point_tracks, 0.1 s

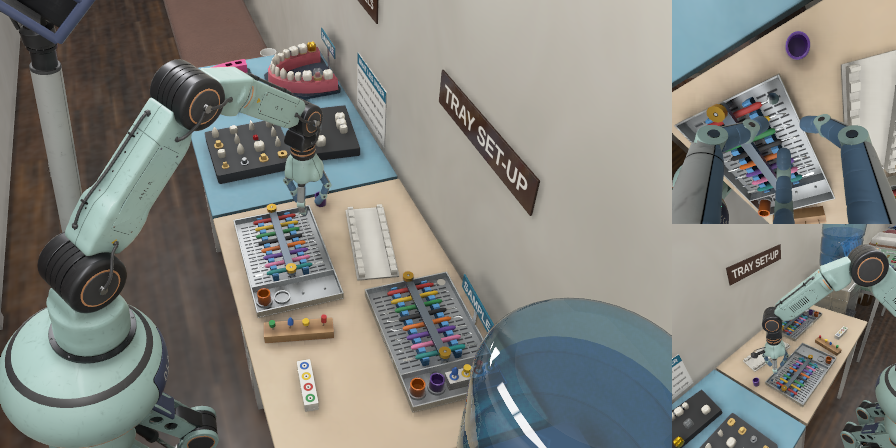R -73 -53 1671, 2 74 67, 78 41 -47, 42, tips 0 -28 146, 25 14 146, -25 14 147. Base. Camera 1168, -2 -74 -67
0: (303.0, 162.7, 1.590)
1: (296.0, 196.5, 1.686)
2: (314.9, 206.4, 1.656)
3: (0.000, -0.028, 0.146)
4: (0.025, 0.014, 0.146)
5: (-0.025, 0.014, 0.147)
base: (0.000, 0.000, 0.000)

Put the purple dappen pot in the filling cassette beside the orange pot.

0: (310.8, 152.5, 1.633)
1: (303.8, 186.2, 1.728)
2: (322.7, 195.2, 1.700)
3: (0.000, -0.029, 0.146)
4: (0.025, 0.015, 0.146)
5: (-0.024, 0.015, 0.147)
